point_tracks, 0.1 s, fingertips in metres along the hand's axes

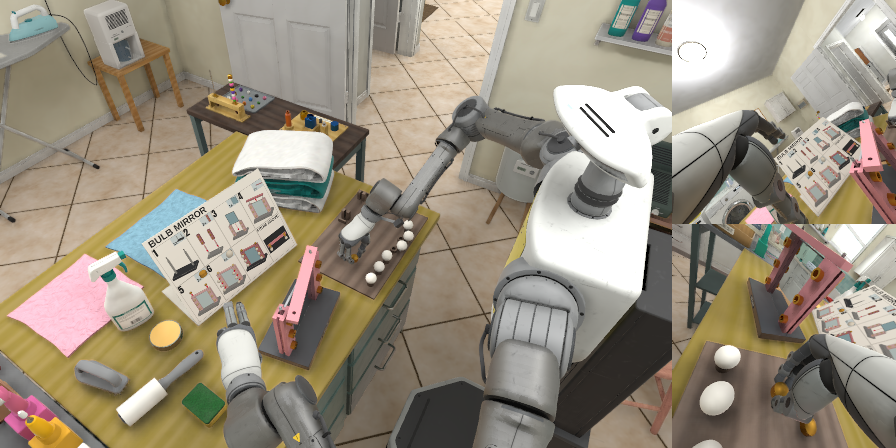R 59 103 1385, 0 69 73, -86 37 -35, 17, tips 16 33 134, 25 66 135, 7 66 135, -11 43 68. L -186 227 874, -23 10 97, 28 96 -3, 104, tips 9 10 133, 26 -112 135, 6 -113 135, -11 -43 71. Base. Camera 1120, -1 -69 -72
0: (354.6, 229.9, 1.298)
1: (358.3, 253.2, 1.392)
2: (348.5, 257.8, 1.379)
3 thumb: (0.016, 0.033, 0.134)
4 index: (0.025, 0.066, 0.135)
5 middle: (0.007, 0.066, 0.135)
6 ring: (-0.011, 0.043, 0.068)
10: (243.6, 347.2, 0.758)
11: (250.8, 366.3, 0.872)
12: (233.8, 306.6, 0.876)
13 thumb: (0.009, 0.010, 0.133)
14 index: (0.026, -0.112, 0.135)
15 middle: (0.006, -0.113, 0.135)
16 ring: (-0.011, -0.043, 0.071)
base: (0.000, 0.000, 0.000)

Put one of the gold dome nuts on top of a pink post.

0: (352.9, 224.9, 1.258)
1: (354.8, 250.0, 1.349)
2: (348.9, 253.0, 1.341)
3 thumb: (0.017, 0.050, 0.129)
4 index: (0.024, 0.056, 0.133)
5 middle: (0.006, 0.057, 0.132)
6 ring: (-0.011, 0.043, 0.065)
10: (243.9, 347.0, 0.758)
11: (251.0, 366.3, 0.872)
12: (234.0, 306.6, 0.876)
